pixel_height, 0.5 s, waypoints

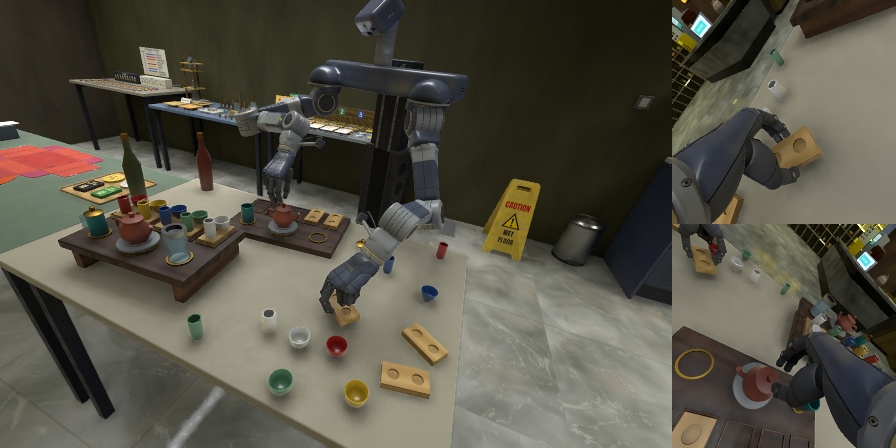R -138 415 881, 2 100 -3, -41 -2 -91, 24, tips 15 27 124, 23 66 125, 6 66 125, -10 40 66, -22 39 59. L 56 513 531, -1 100 0, 89 1 46, 45, tips 14 -15 124, 24 -75 125, 6 -75 125, -10 -43 56, -22 -41 51. Base. Camera 560, 4 49 87, 100 -9 0

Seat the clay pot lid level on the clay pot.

R246166211503503502501t500500500i500500500m500500500r500500500l500500500 L313236122500528499486t501485498i500507499m500507498r500500500l500500500 B500500500
